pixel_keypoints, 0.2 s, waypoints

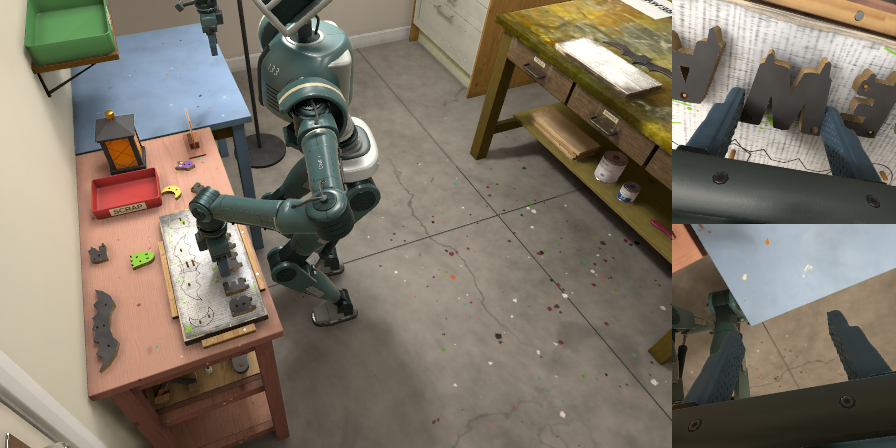R -411 -600 1605, -1 67 74, -19 -73 65, 70. L -291 97 1220, -1 67 74, 37 69 -62, 64. Base. Camera 1027, 1 -67 -74

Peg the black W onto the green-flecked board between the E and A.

R371181500 L379513506390574508384542503 B500500500
